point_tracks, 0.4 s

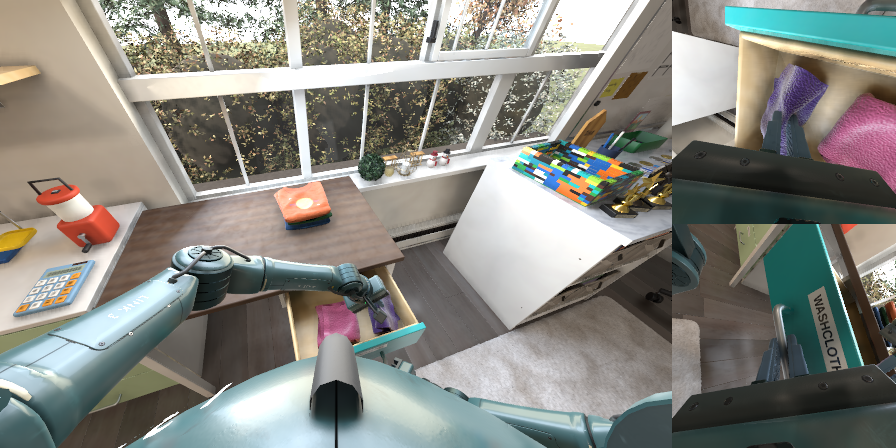R 86 392 597, -78 2 63, -17 -97 -18, 12. L 126 243 676, 47 54 70, -83 54 15, 9. Base. Head 0 43. Camera 1378, 0 -73 -68
0: (412.0, 390.3, 0.522)
1: (368.2, 375.1, 0.600)
2: (366.5, 365.0, 0.595)
10: (361.1, 290.7, 0.592)
11: (372.6, 305.9, 0.678)
12: (380.8, 301.3, 0.673)
base: (0.000, 0.000, 0.000)
head: (0.001, 0.753)

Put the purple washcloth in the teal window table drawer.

0: (411.8, 391.8, 0.521)
1: (367.5, 374.5, 0.598)
2: (366.5, 368.0, 0.595)
10: (353.5, 294.3, 0.594)
11: (366.3, 308.8, 0.680)
12: (373.8, 304.6, 0.676)
